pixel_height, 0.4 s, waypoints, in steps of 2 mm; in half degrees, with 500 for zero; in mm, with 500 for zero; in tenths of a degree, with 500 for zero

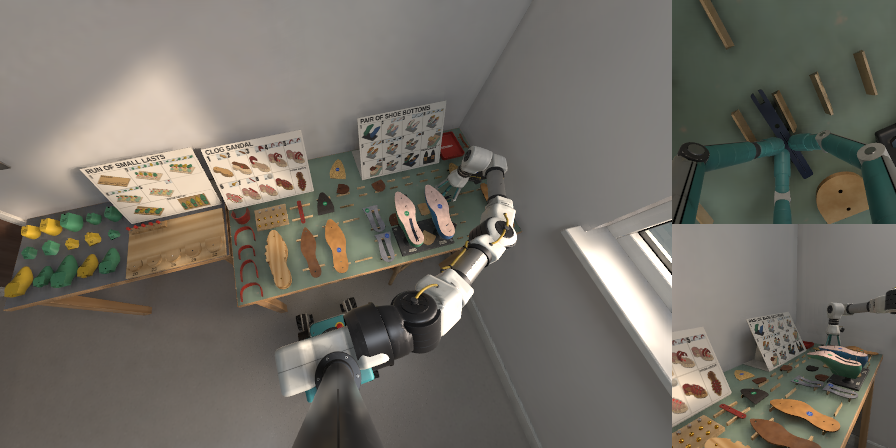R 500 1064 608, -10 99 -2, -65 -9 -75, 3, tips 0 -6 199, 10 6 200, -5 1 199. Base. Camera 1879, -1 91 40, 100 1 0

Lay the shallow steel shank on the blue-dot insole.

R447183459500500500497t500505498i490494496m509497497 B500500500
